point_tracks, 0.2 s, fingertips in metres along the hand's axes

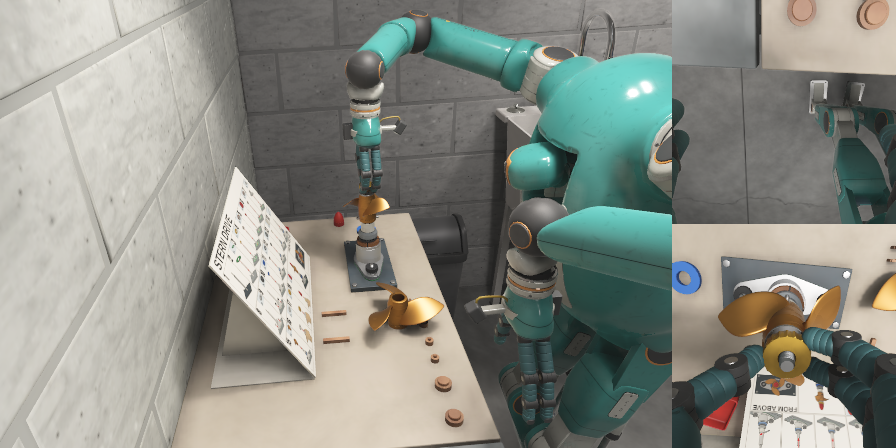R 64 -87 1092, 4 88 47, 20 45 -87, 22, tips 0 -20 145, 12 20 146, -12 19 147. L 259 209 735, 6 88 48, -5 -47 88, 126, tips 0 75 145, 12 -74 147, -12 -74 147. Base. Camera 1453, -5 -88 -47
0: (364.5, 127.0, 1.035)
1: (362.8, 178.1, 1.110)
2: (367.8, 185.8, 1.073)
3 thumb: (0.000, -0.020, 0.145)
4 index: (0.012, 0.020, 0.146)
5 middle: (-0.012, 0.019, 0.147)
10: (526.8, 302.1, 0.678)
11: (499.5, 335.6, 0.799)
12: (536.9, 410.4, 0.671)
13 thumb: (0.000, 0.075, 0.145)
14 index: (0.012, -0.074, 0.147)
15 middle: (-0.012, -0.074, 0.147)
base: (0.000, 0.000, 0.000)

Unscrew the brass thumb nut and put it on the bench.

0: (365.1, 126.2, 1.034)
1: (361.2, 179.2, 1.100)
2: (370.3, 182.9, 1.081)
3 thumb: (0.000, 0.000, 0.136)
4 index: (0.012, 0.003, 0.140)
5 middle: (-0.012, 0.002, 0.140)
10: (527.2, 302.0, 0.678)
11: (499.8, 335.5, 0.799)
12: (537.3, 410.3, 0.671)
